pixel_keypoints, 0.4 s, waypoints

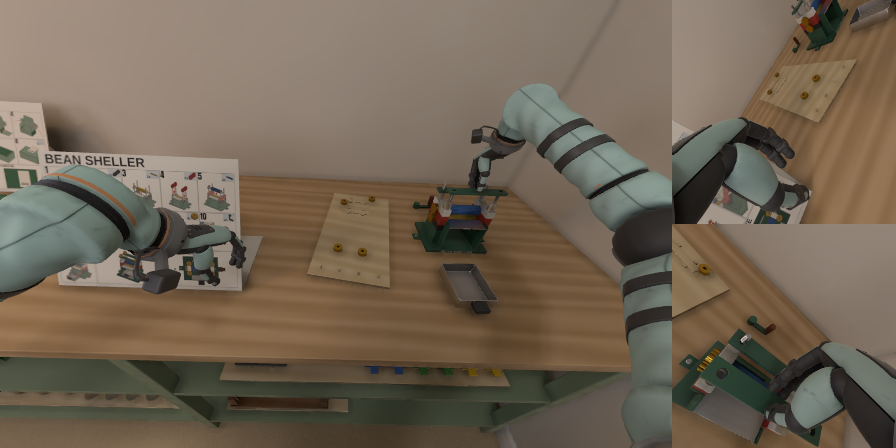R 361 -95 585, -3 91 40, 20 -39 90, 10, tips 10 24 104, 20 45 105, 6 48 103. L -188 79 386, -4 77 63, -44 55 -71, 30, tips 12 -18 105, 20 -61 105, 5 -61 105. Base. Camera 474, 4 -77 -63

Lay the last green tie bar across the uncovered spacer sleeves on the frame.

R651373506638448513636445498t505520492i497489495m499494497 L366483501379581505400555496t500499500i500500501m500500500 B500500499
